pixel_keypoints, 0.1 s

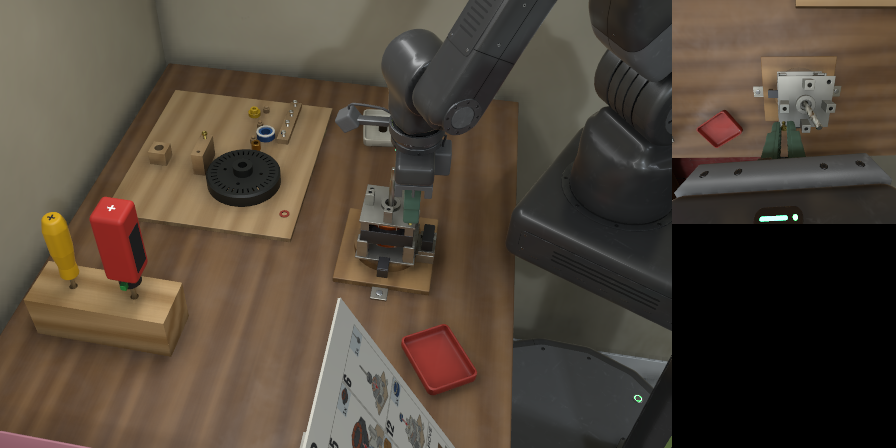R 102 -19 1036, 2 71 71, 10 -70 70, 8. Camera 1633, 1 -71 -70

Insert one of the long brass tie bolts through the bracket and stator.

R579381506572492507573474504
